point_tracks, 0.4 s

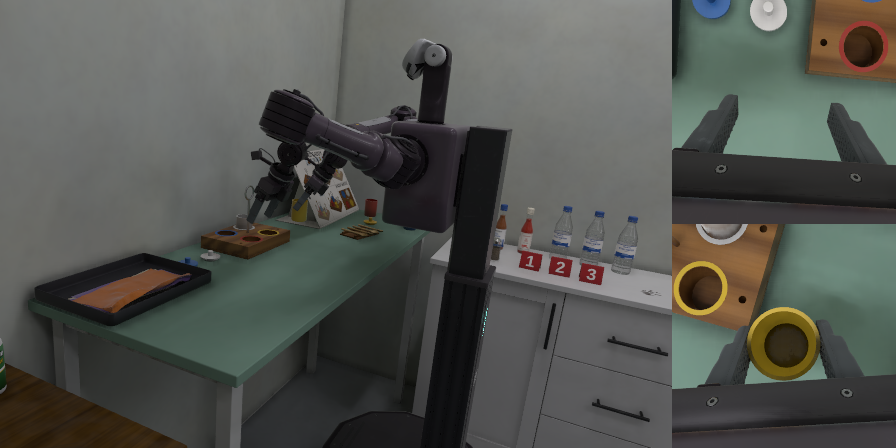R -128 -66 1700, -61 76 24, 9 -24 97, 54. L -210 -24 1375, -46 80 39, 41 -20 89, 78. Base. Camera 489, 8 -96 -25
0: (318.6, 176.5, 1.671)
1: (296.0, 206.0, 1.664)
2: (299.4, 201.7, 1.736)
10: (277.4, 178.4, 1.329)
11: (268.7, 211.3, 1.419)
12: (249.4, 217.7, 1.332)
base: (0.000, 0.000, 0.000)

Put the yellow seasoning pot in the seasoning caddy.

0: (305.3, 177.6, 1.628)
1: (282.4, 208.1, 1.620)
2: (285.3, 203.5, 1.689)
10: (277.5, 178.5, 1.328)
11: (268.7, 211.3, 1.419)
12: (249.4, 217.7, 1.332)
